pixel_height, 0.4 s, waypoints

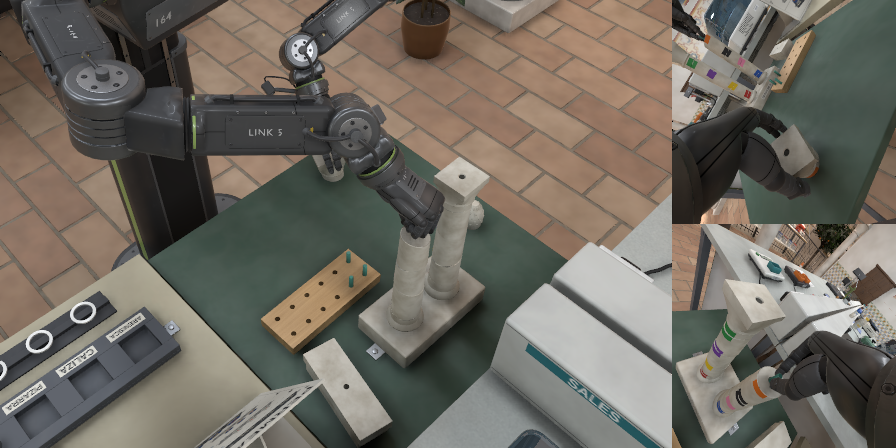R 112 795 643, 2 100 0, 93 -2 -38, 0, tips 14 30 104, 14 46 106, 5 38 53, -8 36 47, -18 35 43. L -20 1012 1008, 19 98 -4, -32 10 94, 71, tips 13 3 104, 20 -81 106, 5 -81 105, -8 -34 55, -18 -33 50. Base. Camera 1067, 0 77 63, 100 0 0

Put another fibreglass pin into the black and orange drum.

R416228272499499499500t500501500i500500500m500500500r500500500l501499500 L326153055500500500489t500493501i500504500m500505500r500500500l500500498 B500500500
